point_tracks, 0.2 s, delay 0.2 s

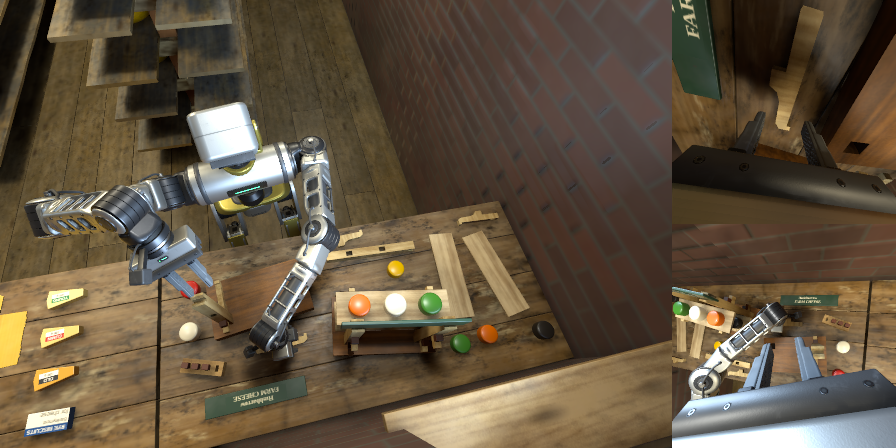R -275 122 652, 31 69 65, -87 49 -11, 31. L -134 356 1004, 20 38 90, -22 -88 42, 51. Base. Camera 1119, 4 -43 -90
0: (157.2, 244.8, 0.574)
1: (208.6, 277.6, 0.655)
2: (185.2, 290.6, 0.650)
10: (276.9, 336.5, 0.895)
11: (289.3, 327.3, 1.019)
12: (293.1, 351.1, 0.989)
base: (0.000, 0.000, 0.000)

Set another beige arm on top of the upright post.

0: (157.0, 245.0, 0.574)
1: (208.5, 277.7, 0.655)
2: (185.1, 290.7, 0.650)
10: (281.6, 337.8, 0.926)
11: (293.0, 328.5, 1.049)
12: (296.9, 351.7, 1.020)
